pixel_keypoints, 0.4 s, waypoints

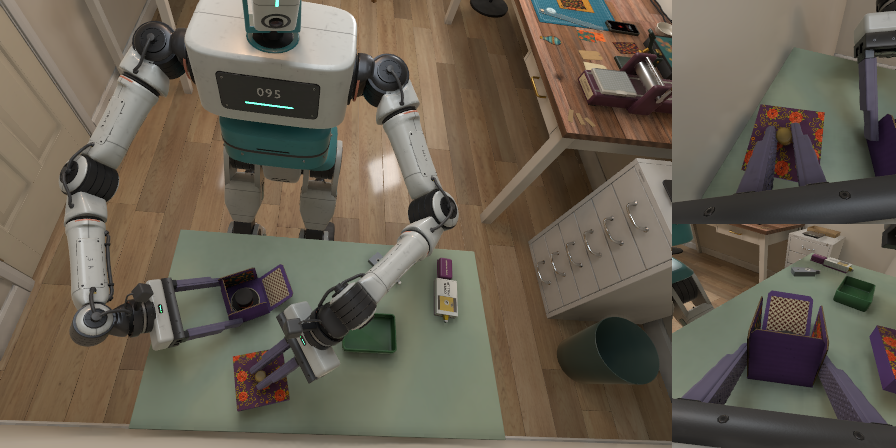R -237 173 822, 74 -1 68, 39 83 -40, 90. L -144 293 716, -67 61 42, -49 -79 37, 21. Base. Camera 861, 11 -48 -87

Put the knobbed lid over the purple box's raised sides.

R338628500387584498400647502 L479603529430643498439667505 B500500500
